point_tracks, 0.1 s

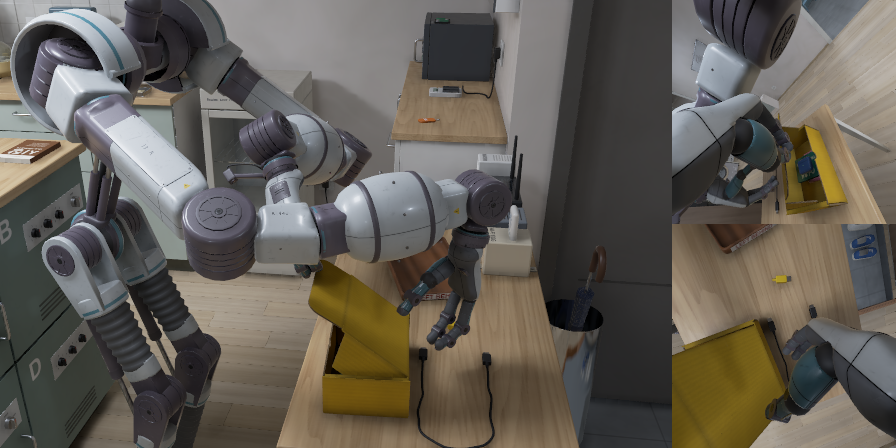R 157 178 1262, -65 75 -9, 56 56 61, 95, tips 21 0 153, 30 116 155, 6 115 154. L -51 75 1274, 40 85 34, -5 -35 94, 0, tips 21 -52 152, 30 -64 155, 6 -62 153. Base. Camera 820, 0 -91 -42
0: (463.9, 271.1, 1.273)
1: (405.9, 305.9, 1.227)
2: (436.7, 336.0, 1.298)
3: (0.021, 0.000, 0.153)
4: (0.030, 0.116, 0.155)
5: (0.006, 0.115, 0.154)
10: (278.7, 207.9, 1.233)
11: (307.0, 262.0, 1.283)
12: (307.2, 266.4, 1.264)
13: (0.021, -0.052, 0.152)
14: (0.030, -0.064, 0.155)
15: (0.006, -0.062, 0.153)
base: (0.000, 0.000, 0.000)

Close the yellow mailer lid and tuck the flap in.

0: (463.2, 271.6, 1.272)
1: (404.8, 306.6, 1.228)
2: (436.1, 336.4, 1.298)
5: (0.006, 0.116, 0.154)
10: (278.9, 208.2, 1.233)
11: (307.2, 262.3, 1.283)
12: (307.3, 266.8, 1.264)
13: (0.022, -0.059, 0.149)
14: (0.030, -0.057, 0.152)
15: (0.006, -0.060, 0.153)
